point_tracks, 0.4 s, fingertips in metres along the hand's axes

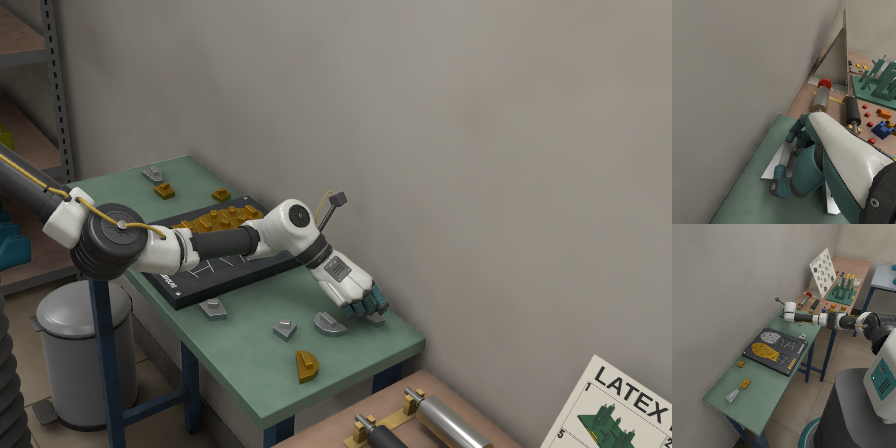R 60 152 1359, 33 64 69, 67 36 -65, 22, tips 17 21 107, 17 73 108, 6 44 74, -10 40 66, -21 39 59. Base. Camera 829, 7 -86 -50
0: (346.8, 266.0, 1.276)
1: (359.2, 300.0, 1.372)
2: (375.1, 309.8, 1.345)
3 thumb: (0.017, 0.021, 0.107)
4 index: (0.017, 0.073, 0.108)
5 middle: (0.006, 0.044, 0.074)
6 ring: (-0.010, 0.040, 0.066)
7 little: (-0.021, 0.039, 0.059)
base: (0.000, 0.000, 0.000)

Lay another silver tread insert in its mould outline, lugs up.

0: (346.5, 268.8, 1.279)
1: (362.4, 304.8, 1.369)
2: (371.3, 310.2, 1.354)
3 thumb: (0.017, 0.026, 0.105)
4 index: (0.018, 0.063, 0.105)
5 middle: (0.006, 0.044, 0.072)
6 ring: (-0.010, 0.041, 0.064)
7 little: (-0.021, 0.039, 0.057)
